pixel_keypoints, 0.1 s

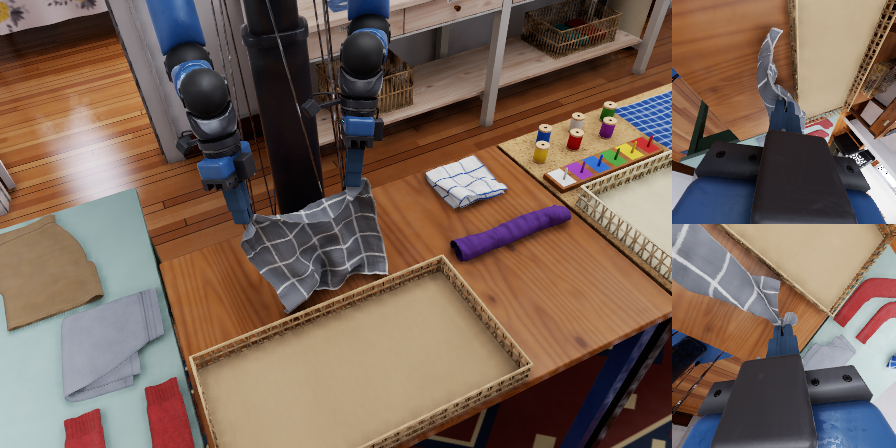R -165 -15 937, 18 86 48, -35 51 -78, 2. L 31 -84 988, -6 91 40, 8 40 -91, 2. Base. Camera 872, -7 -71 -70

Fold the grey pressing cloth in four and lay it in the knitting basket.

R386396521407484519403491524 L517340521512436524512431518 B500500500
